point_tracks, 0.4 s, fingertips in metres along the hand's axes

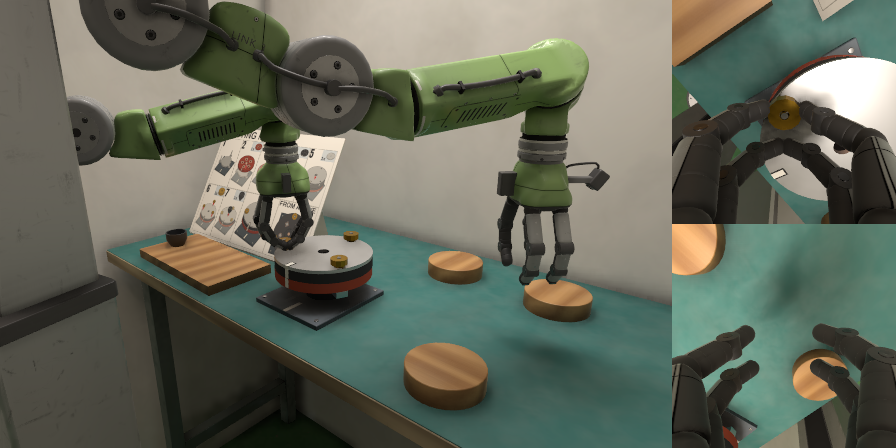R 272 58 678, 2 95 30, 3 30 -95, 49, tips 18 -33 147, 18 33 146, -18 33 147, -18 -32 147. L -93 32 885, 1 95 30, 96 -9 25, 21, tips 18 19 146, 18 -19 146, -18 -5 143, -18 5 143. Base. Camera 406, -2 -95 -30
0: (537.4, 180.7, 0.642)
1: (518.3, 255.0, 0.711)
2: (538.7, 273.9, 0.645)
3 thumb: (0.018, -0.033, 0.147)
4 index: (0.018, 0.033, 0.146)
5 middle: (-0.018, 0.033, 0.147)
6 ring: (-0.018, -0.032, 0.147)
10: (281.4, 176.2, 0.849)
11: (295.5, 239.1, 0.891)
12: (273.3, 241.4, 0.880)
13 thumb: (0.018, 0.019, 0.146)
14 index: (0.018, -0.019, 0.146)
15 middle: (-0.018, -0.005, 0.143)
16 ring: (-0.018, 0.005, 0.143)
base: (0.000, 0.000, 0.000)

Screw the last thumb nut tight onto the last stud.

0: (537.4, 180.7, 0.642)
1: (518.2, 255.0, 0.711)
2: (538.7, 274.0, 0.645)
6 ring: (-0.018, -0.033, 0.147)
10: (282.7, 176.7, 0.846)
11: (297.8, 239.0, 0.891)
12: (273.7, 242.8, 0.874)
13 thumb: (0.019, 0.022, 0.147)
14 index: (0.018, -0.021, 0.147)
15 middle: (-0.018, -0.008, 0.143)
16 ring: (-0.018, 0.008, 0.143)
